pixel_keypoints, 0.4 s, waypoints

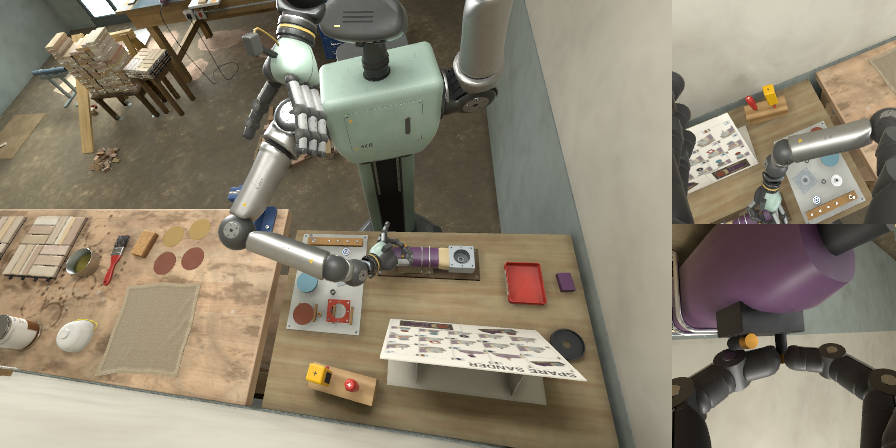R 223 73 1071, 74 -27 62, -62 -63 47, 2, tips 0 -12 129, 23 90 138, 0 8 131, -23 91 138. L -95 -143 549, -21 95 23, -78 -31 54, 126, tips 0 76 145, 23 -74 147, 0 -74 147, -23 -74 147. Base. Camera 1087, -21 -48 -85

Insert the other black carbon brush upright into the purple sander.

R543552504569535506566531502t500503498i500500500m500495497r500500500 L455256500 B500500500
